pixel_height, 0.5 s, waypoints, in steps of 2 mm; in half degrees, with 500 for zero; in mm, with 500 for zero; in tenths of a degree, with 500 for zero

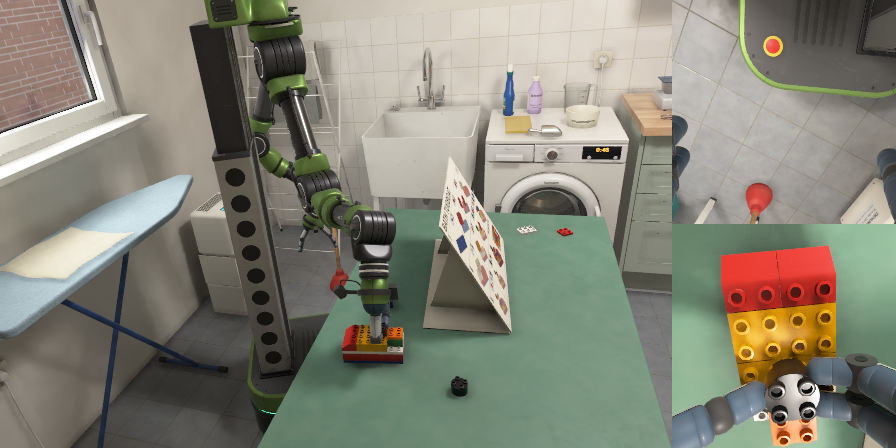R 18 694 850, 2 100 7, 15 -7 99, 22, tips 0 -17 126, 12 22 130, -12 22 130. L -187 1014 1852, 4 100 0, -100 4 -8, 126, tips 0 75 145, 12 -74 147, -12 -74 147. Base. Camera 1627, -5 44 89, 99 11 0

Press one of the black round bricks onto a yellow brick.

R379333467501500500501t500499500i500501500m500501500 L317245307500500500500i500500500m500500500 B500500500
